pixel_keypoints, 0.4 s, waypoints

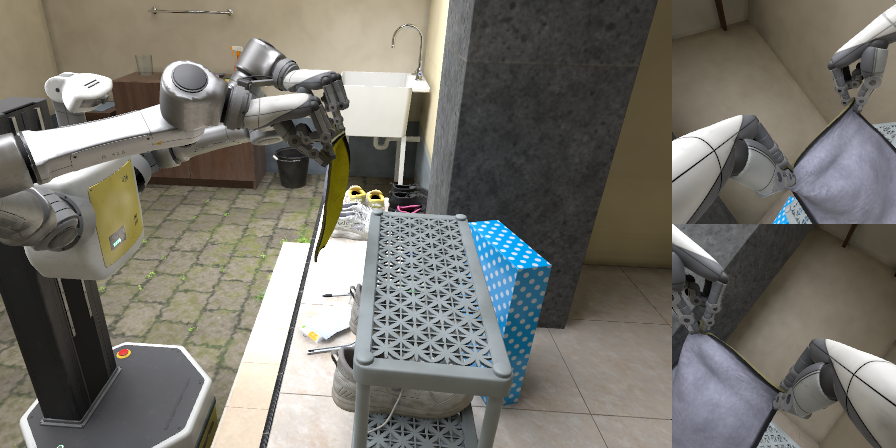R -16 -114 795, 56 70 44, 81 -56 -14, 0, tips 17 42 135, 18 55 136, 7 48 68, -11 47 60. L 5 -193 956, 48 87 10, -70 32 64, 0, tips 17 -41 135, 18 -54 135, 7 -48 68, -11 -46 60. Camera 972, 2 -89 -45

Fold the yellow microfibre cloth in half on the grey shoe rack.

R482335509517430510529417509t505537482i507466480m500500500r500500500 L502295506525380508533373508t505464483i507533481m500500500r500501501
